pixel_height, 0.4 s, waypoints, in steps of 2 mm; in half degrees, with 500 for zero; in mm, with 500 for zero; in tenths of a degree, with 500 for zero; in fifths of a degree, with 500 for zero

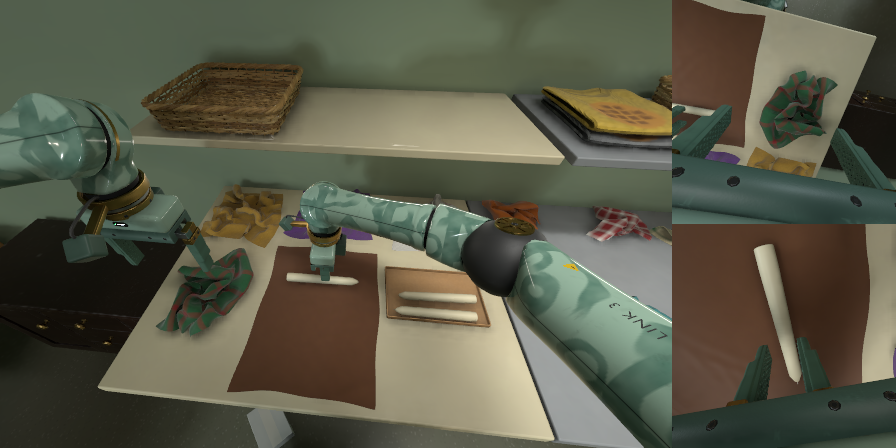R -23 527 360, 0 100 0, 9 0 100, 30. L -265 341 253, 0 100 1, -99 0 11, 110. Base. Head 6 46. Camera 1406, 0 72 70, 100 0 0

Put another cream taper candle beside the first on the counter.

R394276445500500500500 L169258532 B500500500
